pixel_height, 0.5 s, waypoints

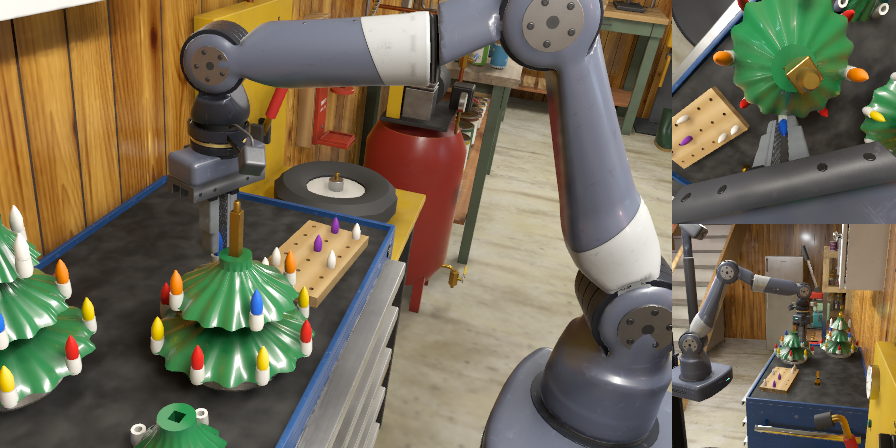R -111 397 698, 0 100 0, -64 0 -77, 12. Base. Camera 529, 4 46 89, 100 -9 0

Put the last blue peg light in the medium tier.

R217243125500500500495 B500500500
